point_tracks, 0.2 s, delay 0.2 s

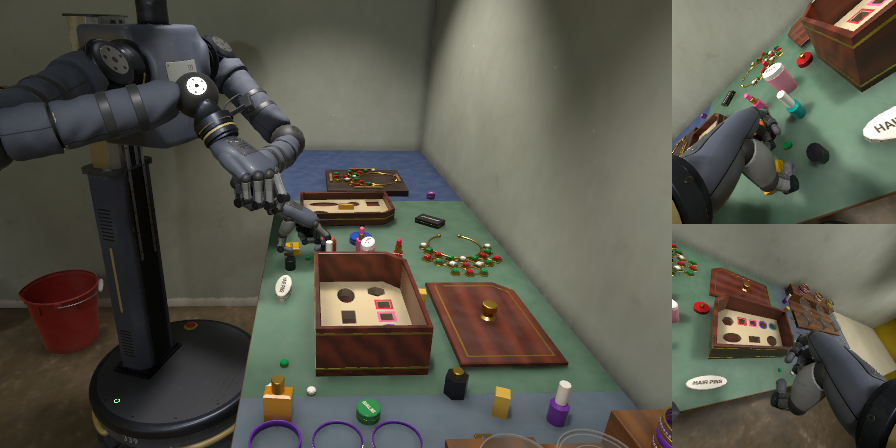R -128 -15 814, 2 93 36, 85 17 -49, 16, tips 17 25 106, 17 68 108, 6 44 74, -10 40 66, -21 39 60. L -74 69 1102, 3 91 40, -100 6 -6, 29, tips 16 -17 107, 16 -78 107, 6 -44 74, -10 -40 66, -22 -39 60. Base. Camera 1290, 2 -92 -39
0: (253.8, 144.0, 0.770)
1: (251.6, 212.4, 0.823)
2: (267.8, 215.8, 0.805)
3: (0.017, 0.025, 0.106)
4: (0.017, 0.068, 0.108)
5: (0.006, 0.044, 0.074)
6: (-0.010, 0.040, 0.066)
7: (-0.021, 0.039, 0.060)
10: (299.8, 204.6, 1.054)
11: (292.4, 253.8, 1.100)
12: (313.7, 252.4, 1.104)
13: (0.016, -0.017, 0.107)
14: (0.016, -0.078, 0.107)
15: (0.006, -0.044, 0.074)
16: (-0.010, -0.040, 0.066)
17: (-0.022, -0.039, 0.060)
base: (0.000, 0.000, 0.000)

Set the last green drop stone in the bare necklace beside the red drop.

0: (253.8, 144.0, 0.770)
1: (251.5, 212.3, 0.823)
2: (267.8, 215.8, 0.805)
4: (0.017, 0.068, 0.107)
5: (0.006, 0.043, 0.074)
7: (-0.021, 0.039, 0.059)
10: (300.2, 206.7, 1.056)
11: (292.5, 255.7, 1.102)
12: (313.8, 254.4, 1.106)
15: (0.006, -0.043, 0.074)
16: (-0.010, -0.040, 0.065)
17: (-0.021, -0.039, 0.059)
